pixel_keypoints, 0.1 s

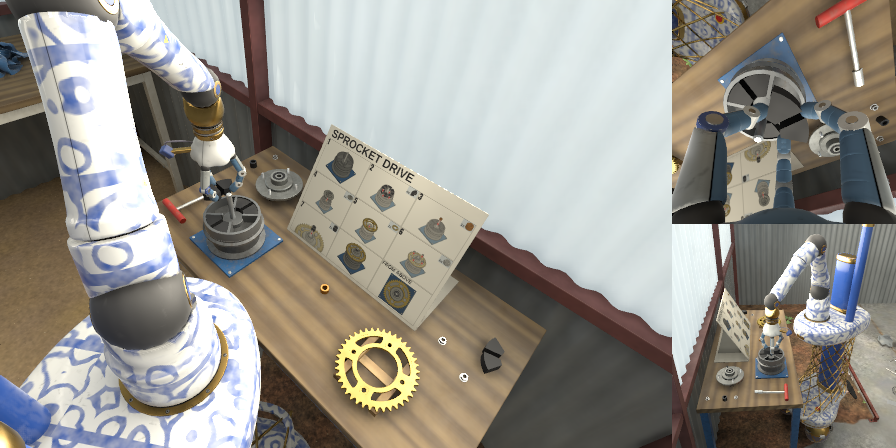R -272 -84 889, -7 69 72, 24 -69 68, 41, tips 0 -28 146, 26 15 146, -24 14 146. Base. Camera 756, 7 -69 -72

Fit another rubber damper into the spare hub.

R377393516381464521390445509t500504499i494497498m506497498 B500500500
